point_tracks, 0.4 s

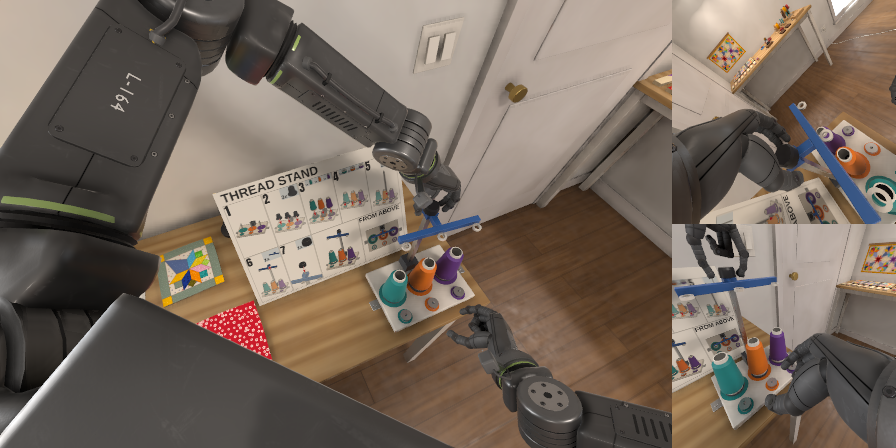R 231 185 577, -51 9 86, 62 -65 43, 24, tips 12 13 104, 12 64 105, 5 36 63, -8 34 55, -18 33 50. L 184 -31 593, -3 57 82, -95 24 -20, 41, tips 12 -12 104, 20 -66 105, 5 -66 105, -8 -34 55, -18 -33 50. Base. Head 23 56. Camera 740, 0 -56 -83
0: (524.2, 336.0, 0.474)
1: (452.6, 331.0, 0.568)
2: (463.3, 312.3, 0.587)
3: (0.012, 0.013, 0.104)
4: (0.012, 0.064, 0.105)
5: (0.005, 0.036, 0.063)
6: (-0.008, 0.034, 0.055)
7: (-0.018, 0.033, 0.050)
10: (451.9, 161.1, 0.495)
11: (416.7, 210.6, 0.587)
12: (444.7, 203.3, 0.599)
13: (0.012, -0.012, 0.104)
14: (0.020, -0.066, 0.105)
15: (0.005, -0.066, 0.105)
16: (-0.008, -0.034, 0.055)
17: (-0.018, -0.033, 0.050)
base: (0.000, 0.000, 0.000)
head: (0.399, 0.976)

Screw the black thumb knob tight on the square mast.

0: (522.6, 335.1, 0.475)
1: (451.4, 330.4, 0.568)
2: (462.1, 311.6, 0.587)
10: (450.2, 158.4, 0.494)
11: (427.5, 214.9, 0.579)
12: (434.6, 194.1, 0.607)
13: (0.013, -0.016, 0.104)
14: (0.020, -0.064, 0.105)
15: (0.005, -0.064, 0.105)
16: (-0.008, -0.033, 0.055)
17: (-0.018, -0.033, 0.049)
